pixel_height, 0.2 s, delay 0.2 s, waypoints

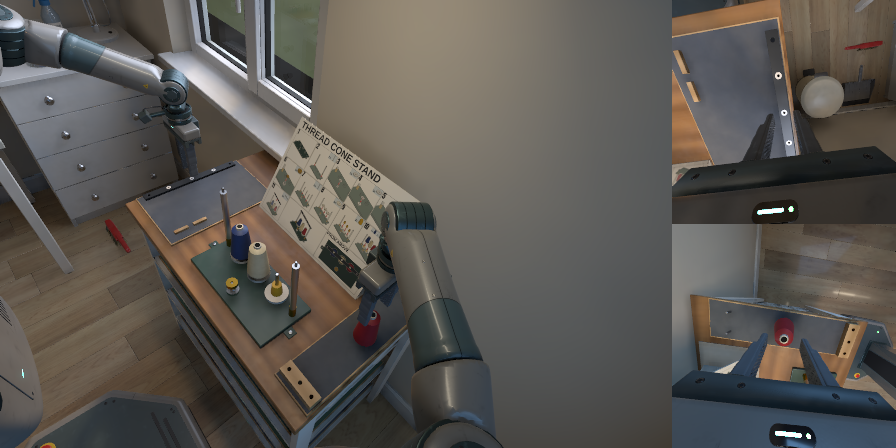R 166 657 395, 0 100 0, -73 0 -68, 60. L -357 740 891, 0 100 0, -68 0 73, 35. Base. Camera 798, 9 72 69, 99 -13 0

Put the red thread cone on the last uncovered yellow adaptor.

R370319093501501500500 L191176022 B500500500
